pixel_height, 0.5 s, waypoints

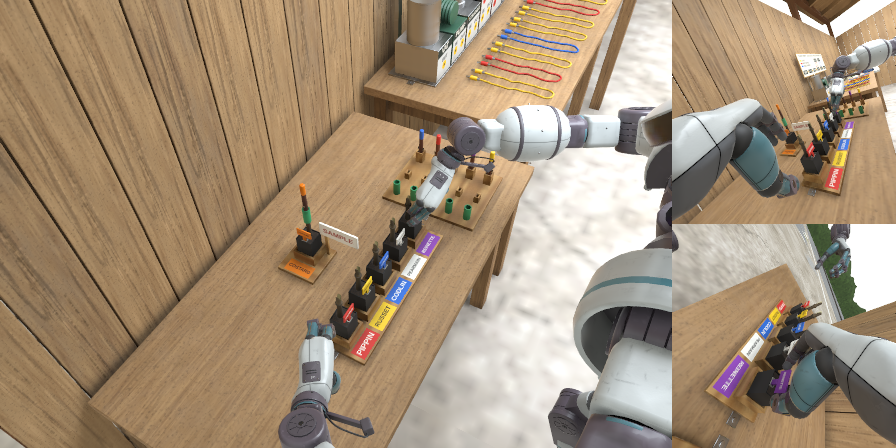R 143 1130 1047, -36 91 21, -51 0 -86, 31, tips 22 22 153, 22 92 155, 8 56 79. L -84 1028 564, 11 83 55, 15 54 -83, 68, tips 21 -14 153, 30 -102 155, 6 -102 155. Base. Camera 1242, -5 74 67, 100 7 0

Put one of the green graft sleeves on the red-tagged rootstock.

R418206134500500500504t500498500i499505500m500499513 L330355214500500500501t500500500m500500500 B500500500
